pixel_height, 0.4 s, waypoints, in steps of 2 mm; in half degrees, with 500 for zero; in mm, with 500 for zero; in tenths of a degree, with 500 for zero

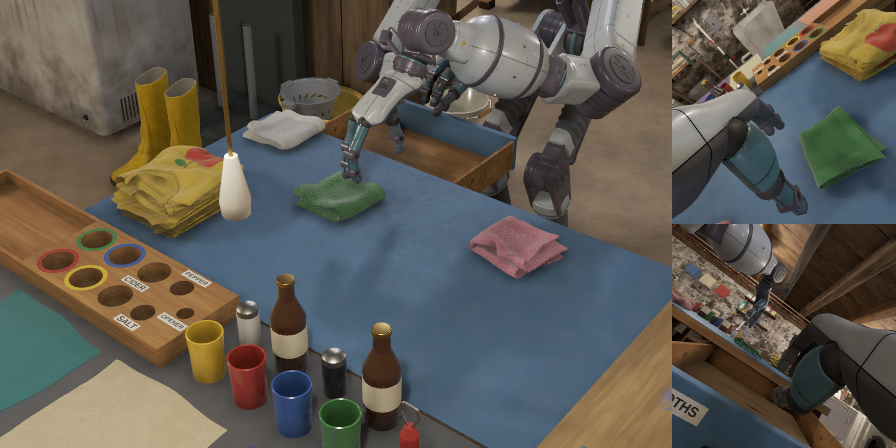R 202 990 1998, -54 58 -61, -33 -81 -48, 26, tips 21 35 153, 30 81 155, 6 81 155. L 48 888 1571, 1 100 0, 71 0 71, 110, tips 21 7 153, 30 -123 155, 6 -123 154. Base. Camera 1805, -2 55 84, 100 3 0

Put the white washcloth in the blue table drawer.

R411103417524484498510t501495500i500506500m500506500 L374157459t501499501i500501500m500500500 B500500500
